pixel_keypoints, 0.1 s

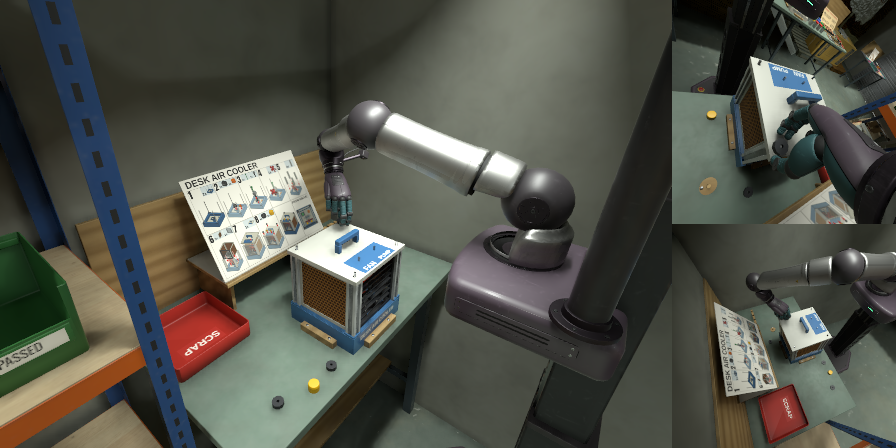R 19 -18 1090, -1 89 46, 22 45 -86, 35, tips 15 22 124, 24 72 126, 6 72 125, -10 40 66, -22 39 59. Base. Camera 735, 1 -89 -46

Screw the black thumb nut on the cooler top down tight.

R506435500497485495513495504t500500500i500500500m500500500r500500500l501500500 B500500500
